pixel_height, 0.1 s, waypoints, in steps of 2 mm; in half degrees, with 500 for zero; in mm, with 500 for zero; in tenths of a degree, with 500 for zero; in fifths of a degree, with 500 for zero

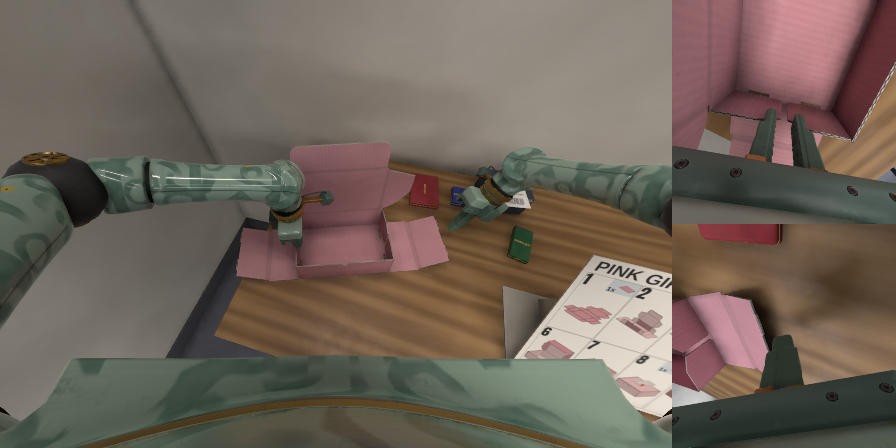R 323 585 371, -41 90 -12, 90 42 8, 0. L -98 557 316, 1 100 2, 8 1 -100, 19. Base. Head 0 57. Camera 1436, 0 84 54, 100 0 0

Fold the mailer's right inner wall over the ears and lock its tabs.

R452224425500499500500 L296240433500501500505 B499500499 E501500
